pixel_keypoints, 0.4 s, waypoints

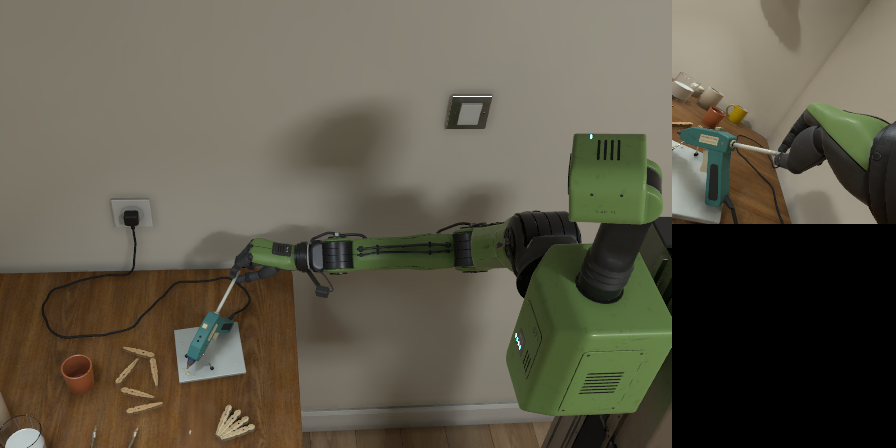R -210 111 1698, -73 46 51, -68 -53 -50, 0, tips 16 39 124, 16 56 125, 6 45 63, -10 41 56. Camera 1400, 6 -72 -69

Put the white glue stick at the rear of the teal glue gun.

R440541500405582500396573498t502511497i502490496r500500500
